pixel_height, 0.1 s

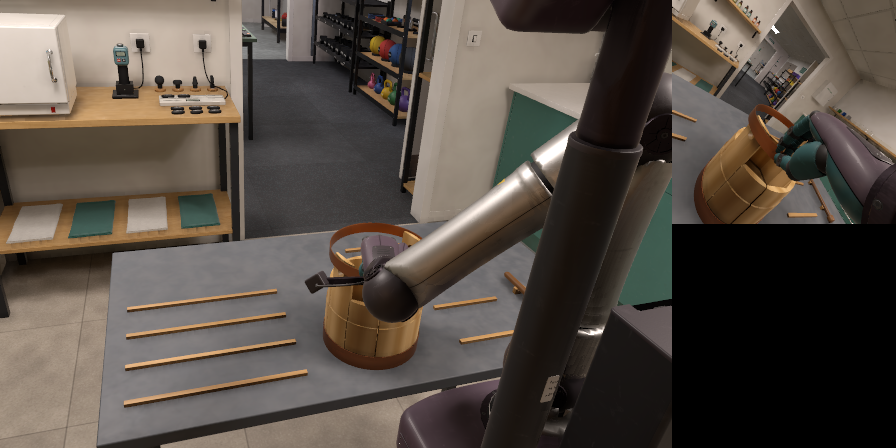R 96 514 784, 5 84 55, -1 -55 84, 0, tips 16 42 123, 21 55 126, 5 52 124, -12 54 121, -28 51 109. Base. Camera 729, 3 47 88, 100 -7 0

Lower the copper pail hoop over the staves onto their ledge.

R368285193501500500501t499531483i498475487m500491495r501495498l500500500 B500500500
